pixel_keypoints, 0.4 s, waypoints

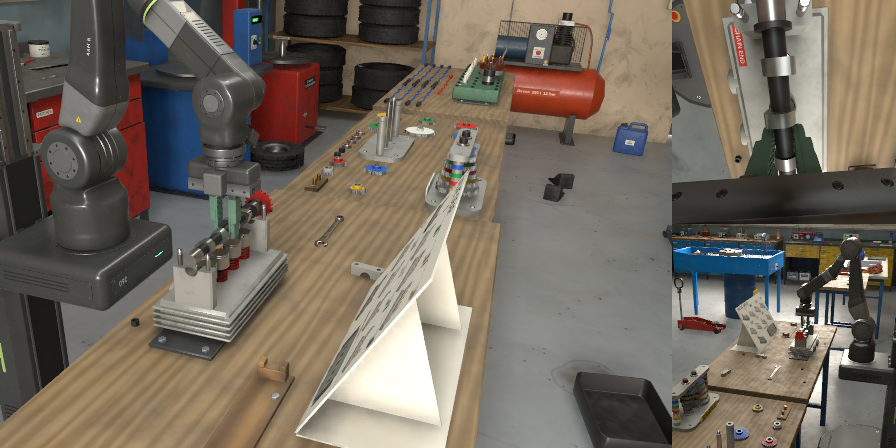R -189 9 1057, -5 92 39, 96 15 -24, 19. Base. Camera 1400, 5 -92 -40

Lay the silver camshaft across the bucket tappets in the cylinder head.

R387412502385510500395512504 B500500500
